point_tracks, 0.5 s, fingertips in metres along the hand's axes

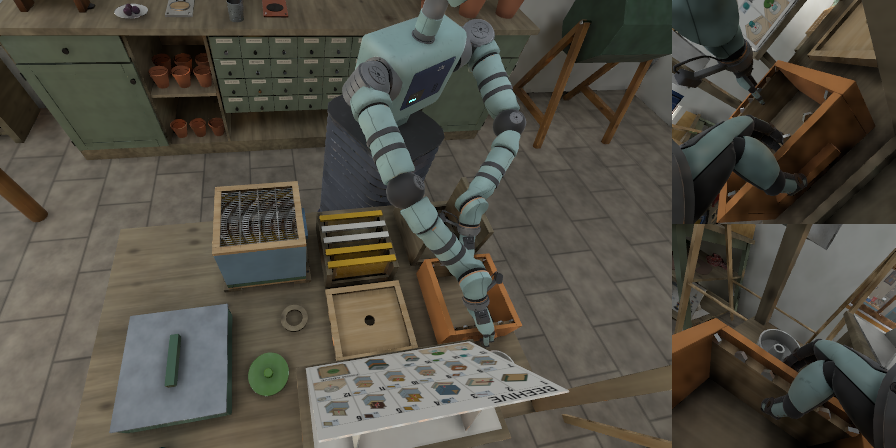R 416 303 941, 21 51 83, 15 82 -55, 40, tips 12 13 105, 17 65 105, 4 66 106. L 386 125 1060, -8 56 82, -14 -82 55, 40, tips 13 -13 104, 18 -66 105, 3 -66 105. Base. Camera 985, 8 -56 -82
0: (487.7, 317.5, 0.842)
1: (476.6, 318.7, 0.958)
2: (484.7, 339.7, 0.925)
3 thumb: (0.012, 0.013, 0.105)
4 index: (0.017, 0.065, 0.105)
5 middle: (0.004, 0.066, 0.106)
10: (470.6, 242.6, 0.962)
11: (451.8, 253.5, 1.077)
12: (458.2, 270.1, 1.044)
13 thumb: (0.013, -0.013, 0.104)
14 index: (0.018, -0.066, 0.105)
15 middle: (0.003, -0.066, 0.105)
base: (0.000, 0.000, 0.000)

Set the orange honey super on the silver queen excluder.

0: (487.8, 317.5, 0.842)
1: (478.5, 323.5, 0.950)
2: (482.9, 334.9, 0.932)
3 thumb: (0.012, 0.028, 0.105)
4 index: (0.017, 0.051, 0.105)
5 middle: (0.004, 0.050, 0.106)
10: (470.7, 242.6, 0.961)
11: (453.3, 257.1, 1.069)
12: (456.9, 266.5, 1.051)
13 thumb: (0.013, -0.027, 0.104)
14 index: (0.018, -0.051, 0.105)
15 middle: (0.003, -0.052, 0.105)
